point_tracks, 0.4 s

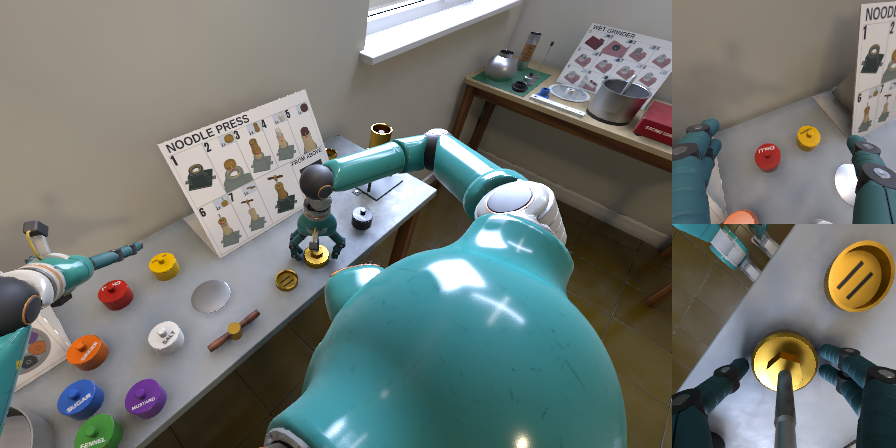R -49 75 848, -5 68 73, -100 -4 -2, 72, tips 0 -45 145, 12 44 147, -12 44 147. L -440 57 595, -26 -16 95, 96 -18 23, 126, tips 0 75 145, 12 -74 147, -12 -74 147. Base. Camera 691, 5 -68 -73
0: (316.1, 220.1, 0.760)
1: (334.1, 253.2, 0.849)
2: (297.7, 251.8, 0.847)
3: (0.000, -0.045, 0.145)
4: (0.012, 0.044, 0.147)
5: (-0.012, 0.044, 0.147)
10: (51.4, 275.7, 0.481)
11: (133.2, 246.8, 0.612)
12: (40.9, 263.2, 0.579)
13: (0.000, 0.075, 0.145)
14: (0.012, -0.074, 0.147)
15: (-0.012, -0.074, 0.147)
base: (0.000, 0.000, 0.000)

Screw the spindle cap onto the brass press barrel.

0: (316.1, 220.0, 0.760)
1: (331.8, 253.1, 0.848)
2: (300.0, 251.7, 0.847)
3: (0.000, -0.040, 0.145)
4: (0.012, 0.040, 0.147)
5: (-0.012, 0.039, 0.147)
10: (51.4, 275.8, 0.481)
11: (133.2, 246.8, 0.612)
12: (40.9, 263.2, 0.579)
